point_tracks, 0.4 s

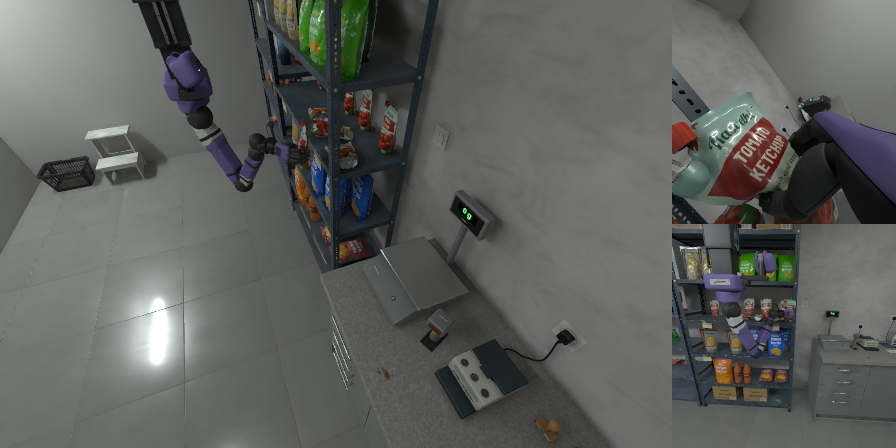R -129 -314 1244, 97 0 25, 20 58 -79, 41, tips 16 11 123, 20 68 123, 4 65 124, -13 68 120, -28 61 108. Base. Camera 1101, 0 -70 -71
0: (276.8, 148.5, 1.214)
1: (304.4, 147.5, 1.268)
2: (306.0, 152.9, 1.220)
3: (0.016, 0.011, 0.123)
4: (0.020, 0.068, 0.123)
5: (0.004, 0.065, 0.124)
6: (-0.013, 0.068, 0.120)
7: (-0.028, 0.061, 0.108)
base: (0.000, 0.000, 0.000)

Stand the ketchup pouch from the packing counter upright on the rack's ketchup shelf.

0: (276.7, 148.4, 1.213)
1: (304.5, 148.1, 1.261)
2: (305.8, 152.1, 1.225)
3: (0.015, 0.019, 0.122)
4: (0.021, 0.063, 0.122)
5: (0.004, 0.061, 0.122)
6: (-0.012, 0.066, 0.120)
7: (-0.028, 0.060, 0.108)
base: (-0.132, 0.001, 0.003)
